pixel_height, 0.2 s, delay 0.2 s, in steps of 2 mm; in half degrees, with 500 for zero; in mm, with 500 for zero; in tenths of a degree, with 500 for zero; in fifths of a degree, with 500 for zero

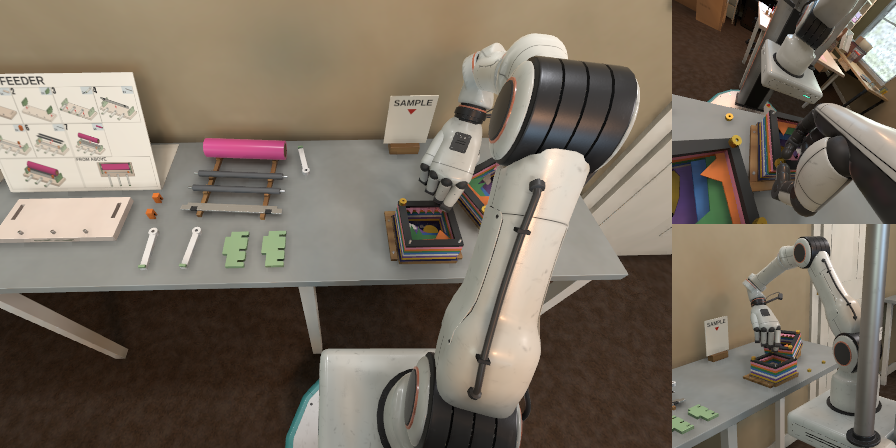R 271 611 505, 2 100 -1, -46 0 -89, 0, tips 23 51 154, 26 81 156, 9 63 91, -14 60 82, -31 59 74. Base. Head 0 54. Camera 1473, 0 81 58, 100 0 0

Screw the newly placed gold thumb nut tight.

R446201430502526502504t500497500i500503500m500500502r500500502l500500501 B500500500
